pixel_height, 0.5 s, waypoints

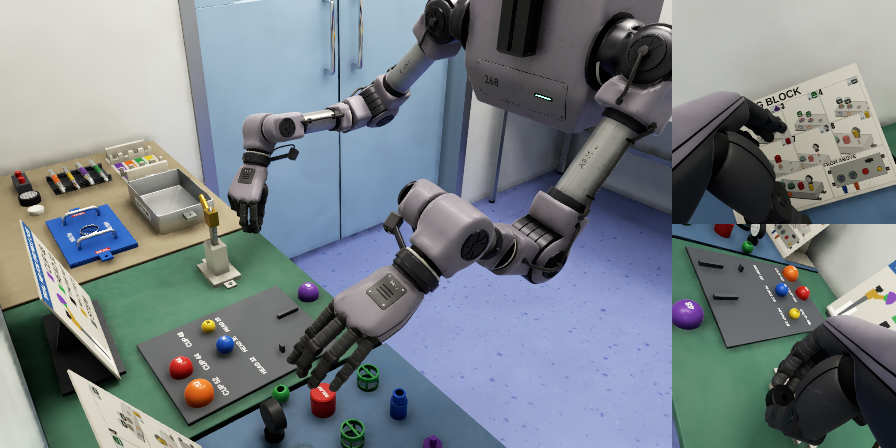R -196 707 1194, 0 100 1, -29 1 -96, 18, tips 15 31 124, 22 62 125, 5 64 126, -12 43 56, -28 41 51. L -11 533 578, -40 92 2, 68 28 67, 96, tips 15 12 123, 26 -105 124, 5 -106 125, -16 -106 122, -40 -102 103. Base. Camera 819, -1 51 86, 100 1 0

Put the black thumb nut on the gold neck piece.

R234190206499470500485t505536483i499483494m500480490r500500500l500499500 L332349285 B500500500
